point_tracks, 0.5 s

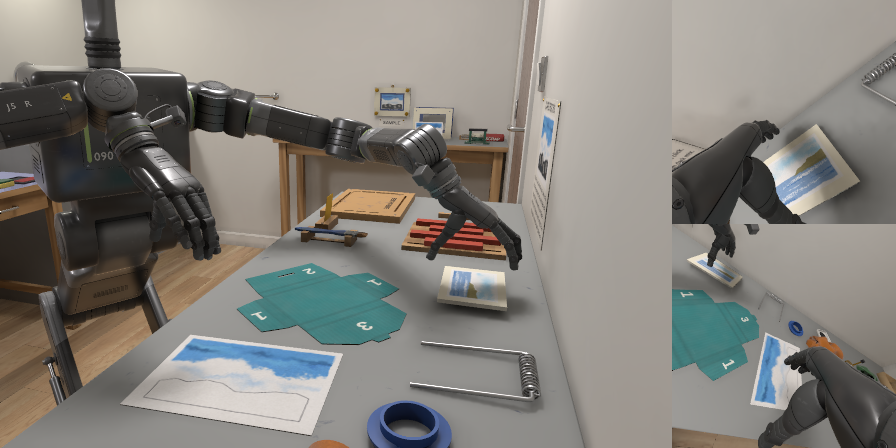R -224 24 704, 0 96 29, 86 15 -48, 96, tips 15 -12 123, 21 106 124, 4 106 125, -13 107 122, -28 104 102. L 244 69 866, 0 96 29, -96 -9 28, 96, tips 15 25 116, 21 -118 116, 4 -119 118, -13 -120 113, -28 -116 93. Base. Camera 1177, 0 -96 -29
0: (173.9, 157.6, 0.669)
1: (154.5, 233.3, 0.732)
2: (210.9, 246.4, 0.676)
3: (0.015, -0.012, 0.123)
4: (0.021, 0.106, 0.124)
5: (0.004, 0.106, 0.125)
6: (-0.013, 0.107, 0.122)
7: (-0.028, 0.104, 0.102)
10: (476.8, 196.2, 0.831)
11: (437.9, 257.7, 0.882)
12: (504.8, 264.9, 0.850)
13: (0.015, 0.025, 0.116)
14: (0.021, -0.118, 0.116)
15: (0.004, -0.119, 0.118)
16: (-0.013, -0.120, 0.113)
17: (-0.028, -0.116, 0.093)
base: (0.000, 0.000, 0.000)

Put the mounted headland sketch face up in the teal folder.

0: (173.8, 157.6, 0.670)
1: (154.4, 233.3, 0.732)
2: (210.8, 246.3, 0.676)
10: (478.5, 200.5, 0.830)
11: (439.8, 262.1, 0.881)
12: (506.9, 269.2, 0.848)
13: (0.015, 0.024, 0.115)
14: (0.021, -0.119, 0.116)
15: (0.004, -0.120, 0.117)
17: (-0.027, -0.116, 0.093)
